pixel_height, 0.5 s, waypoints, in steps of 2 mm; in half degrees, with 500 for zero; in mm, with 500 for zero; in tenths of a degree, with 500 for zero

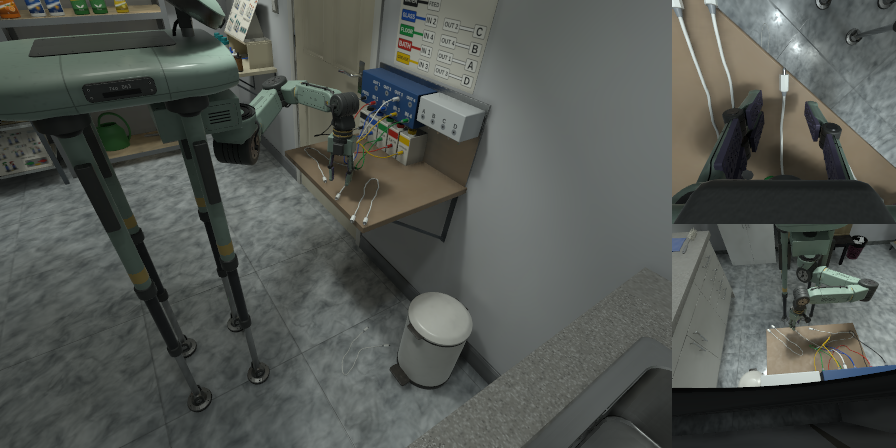R 29 618 1016, -2 100 -6, -95 0 32, 48. Base. Camera 1495, 2 63 78, 100 -2 0

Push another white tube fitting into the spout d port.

R339179432500500500476 B500500500
